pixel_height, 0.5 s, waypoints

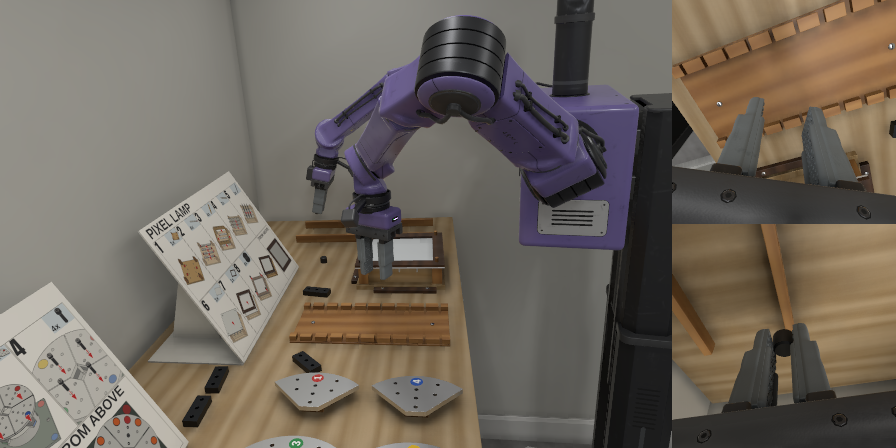R -86 427 1381, -24 97 4, -17 0 -99, 17. L 43 402 879, 0 100 0, -77 0 64, 34. Base. Camera 531, -3 33 94, 100 8 0

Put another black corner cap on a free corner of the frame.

R343208107500441500483 L376268129
